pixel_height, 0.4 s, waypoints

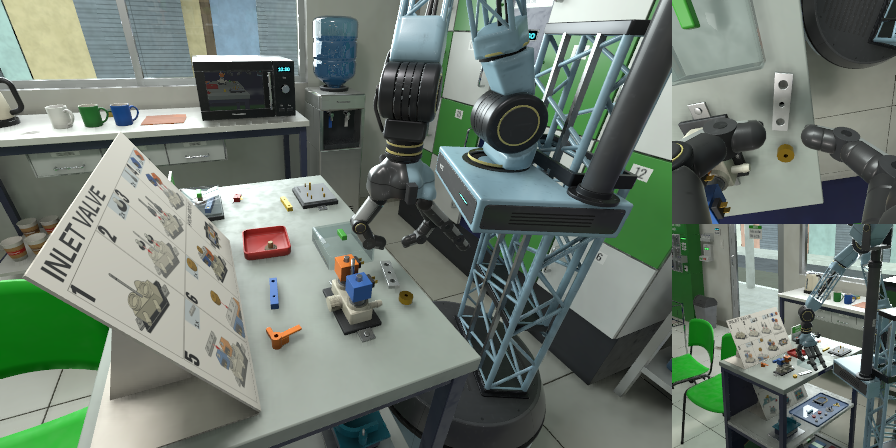R 119 354 531, 2 100 0, 99 -2 13, 30, tips 0 -28 158, 30 125 157, 0 25 160, -30 125 157. Camera 427, 1 50 86, 100 -2 0

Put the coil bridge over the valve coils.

R390266022500502501499t500501500i500500500m500500500
